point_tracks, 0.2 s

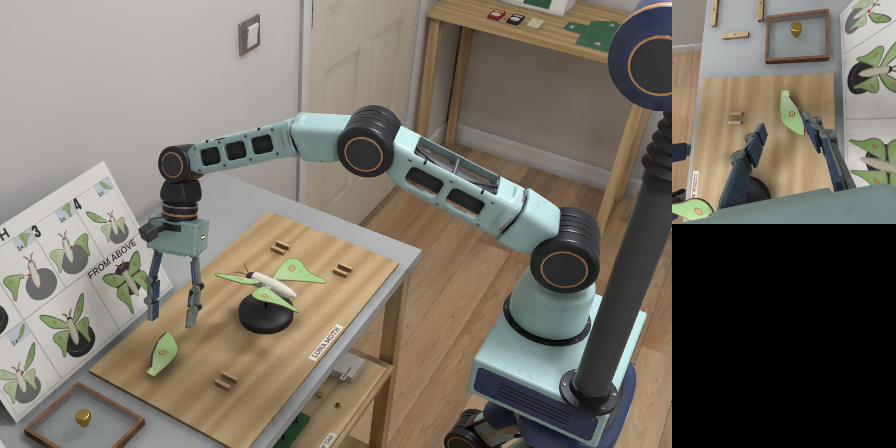R -303 163 1443, -12 97 23, -97 -16 19, 63. Base. Camera 1920, 5 -80 -60
0: (176.0, 248.9, 1.416)
1: (192.3, 315.3, 1.435)
2: (150.8, 307.1, 1.451)
base: (0.000, 0.000, 0.000)

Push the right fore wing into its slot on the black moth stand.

0: (171.7, 261.6, 1.427)
1: (187.7, 327.2, 1.447)
2: (145.5, 319.7, 1.458)
